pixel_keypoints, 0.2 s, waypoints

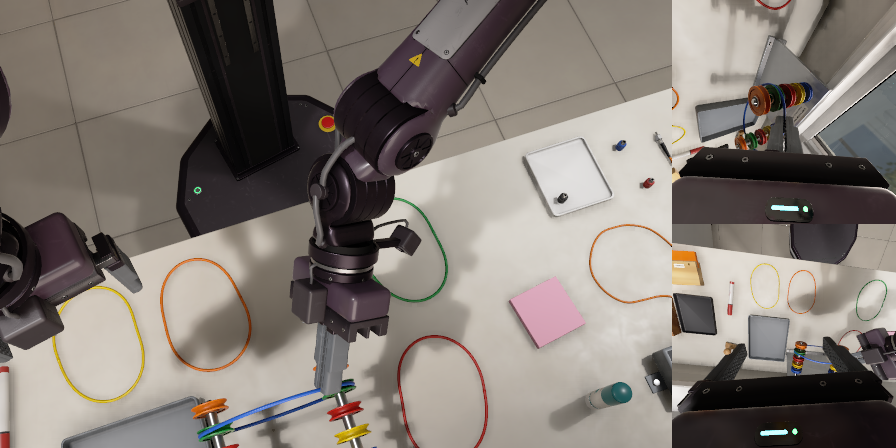R -232 76 566, 1 35 94, 87 -47 17, 110. L -8 163 693, -11 95 29, 55 30 -78, 2. Camera 915, -1 -36 -93

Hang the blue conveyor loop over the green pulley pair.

R162571500159688500299576500 L504571500500741493483718506
